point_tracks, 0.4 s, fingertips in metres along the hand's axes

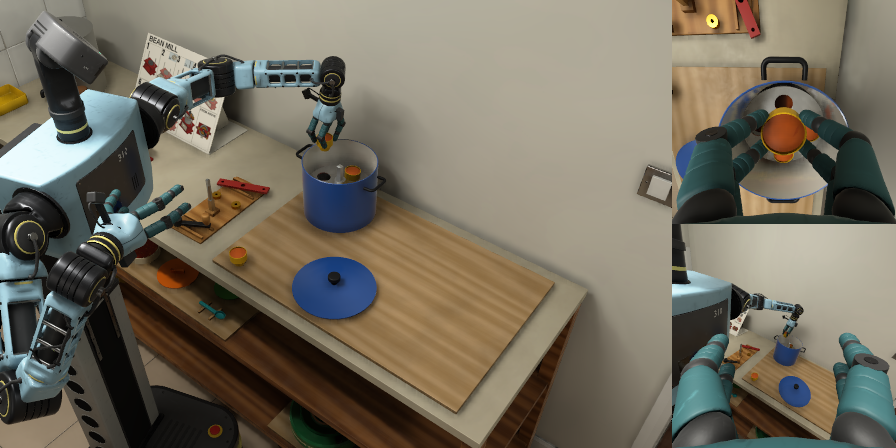R -332 -39 1206, 28 -56 78, 93 -4 -36, 112, tips 19 -66 131, 19 66 131, -19 66 131, -19 -66 131. L -32 -247 1948, -11 68 72, 62 -52 58, 30, tips 19 23 130, 19 -24 131, -19 -23 130, -19 23 131. Base. Camera 1363, 0 -75 -66
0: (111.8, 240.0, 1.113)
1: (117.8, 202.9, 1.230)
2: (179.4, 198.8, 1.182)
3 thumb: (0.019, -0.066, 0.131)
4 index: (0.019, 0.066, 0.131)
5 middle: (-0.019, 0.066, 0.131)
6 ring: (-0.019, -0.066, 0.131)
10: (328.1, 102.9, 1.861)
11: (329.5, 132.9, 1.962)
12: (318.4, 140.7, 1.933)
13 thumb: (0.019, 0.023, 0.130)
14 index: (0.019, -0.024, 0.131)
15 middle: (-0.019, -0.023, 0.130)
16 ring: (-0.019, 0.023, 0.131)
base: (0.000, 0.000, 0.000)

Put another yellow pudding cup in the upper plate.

0: (111.7, 240.0, 1.113)
1: (117.8, 202.9, 1.230)
2: (179.3, 198.7, 1.182)
10: (328.0, 111.1, 1.878)
11: (327.7, 141.6, 1.975)
12: (320.0, 147.2, 1.955)
13 thumb: (0.019, 0.016, 0.128)
14 index: (0.019, -0.011, 0.127)
15 middle: (-0.019, -0.012, 0.127)
16 ring: (-0.019, 0.011, 0.127)
